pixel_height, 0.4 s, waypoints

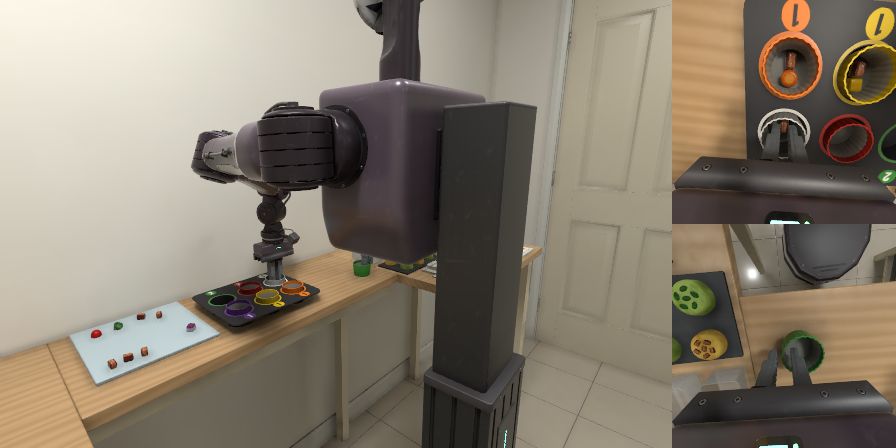R 97 401 1167, -5 100 -5, -70 -7 -71, 18. L -188 408 1022, -1 100 0, -70 0 -71, 11. Base. Camera 442, 0 23 97, 100 2 0

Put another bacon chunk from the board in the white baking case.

R366260041500500500482 L274279034500500500504 B500500500
